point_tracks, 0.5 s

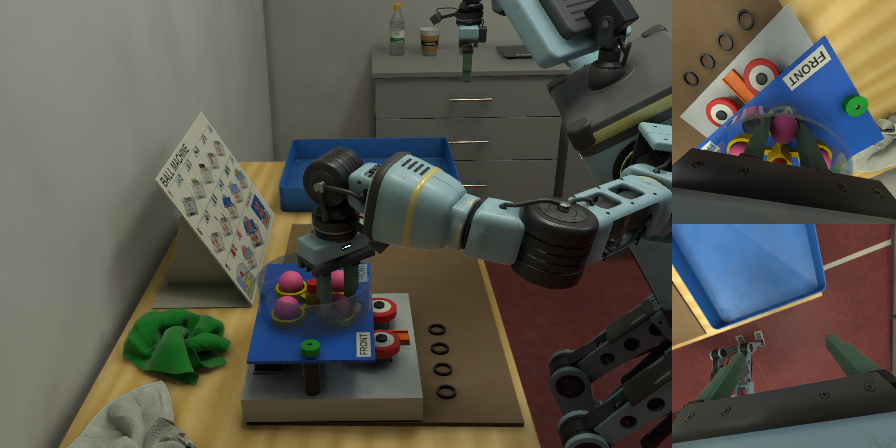R 336 -391 1840, 3 91 42, 16 -42 89, 110. L 4 121 1100, 3 90 43, -80 27 -53, 35. Base. Camera 728, -3 -90 -42
0: (467.8, 23.3, 1.789)
1: (465.9, 77.1, 1.782)
2: (465.5, 65.3, 1.898)
10: (335.2, 231.8, 1.049)
11: (322.8, 307.9, 1.086)
12: (351.7, 295.9, 1.115)
base: (0.000, 0.000, 0.000)

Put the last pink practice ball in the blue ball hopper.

0: (467.8, 23.2, 1.789)
1: (465.9, 77.0, 1.782)
2: (465.5, 65.2, 1.898)
10: (335.3, 234.0, 1.051)
11: (320.0, 311.1, 1.084)
12: (354.5, 296.8, 1.119)
